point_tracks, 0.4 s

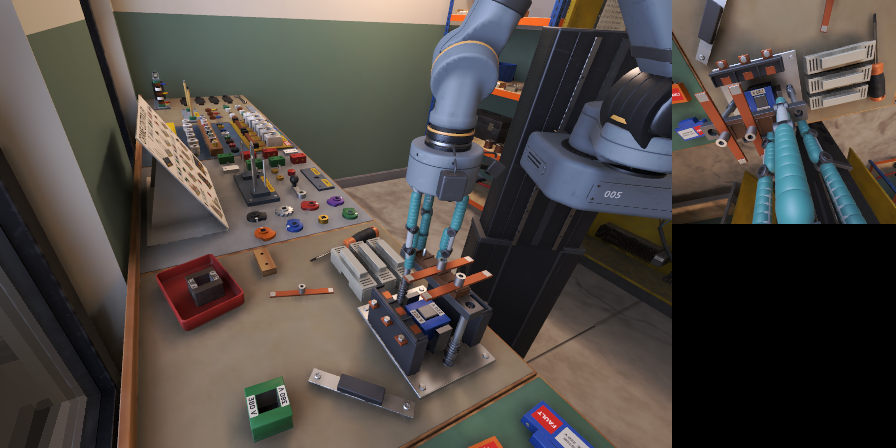R 151 56 571, -3 85 53, -83 -32 46, 41. Base. Camera 1345, 4 -84 -54
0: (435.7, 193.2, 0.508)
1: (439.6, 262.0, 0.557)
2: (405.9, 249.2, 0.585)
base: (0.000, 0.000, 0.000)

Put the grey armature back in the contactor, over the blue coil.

0: (434.1, 195.9, 0.512)
1: (434.9, 262.6, 0.563)
2: (409.8, 253.3, 0.585)
